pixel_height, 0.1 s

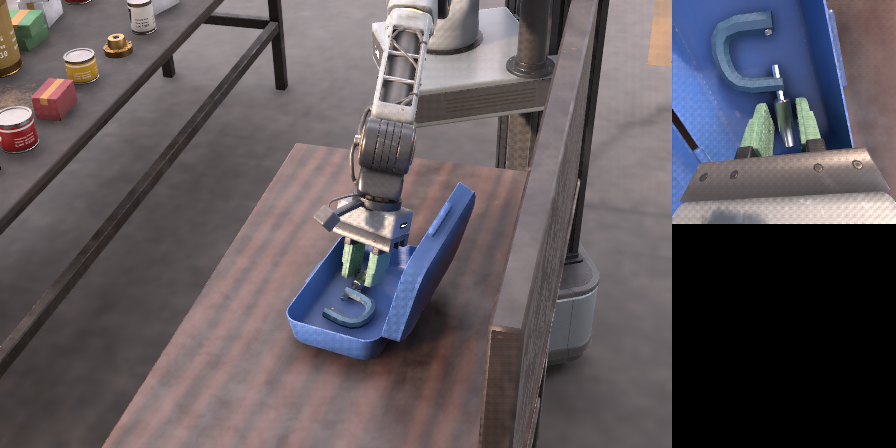R 0 898 1117, -21 93 -30, -83 0 57, 28. Camera 923, -3 59 81, 100 4 0

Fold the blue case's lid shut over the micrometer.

R362267031
